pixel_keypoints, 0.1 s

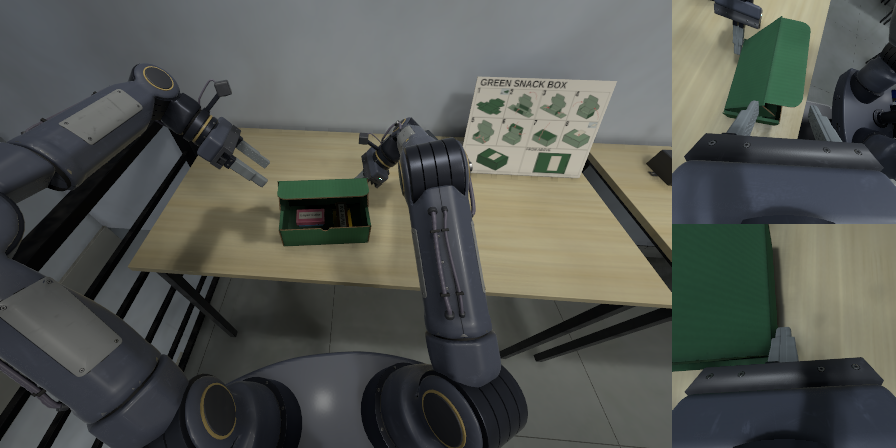R 51 -115 810, -62 51 60, -5 -79 61, 0. L -161 -116 569, 69 49 54, 14 64 -76, 72. Base. Head -5 52. Camera 631, 0 -61 -79

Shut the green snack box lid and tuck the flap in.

R543406500 L389350457434434502437393481 B500500500
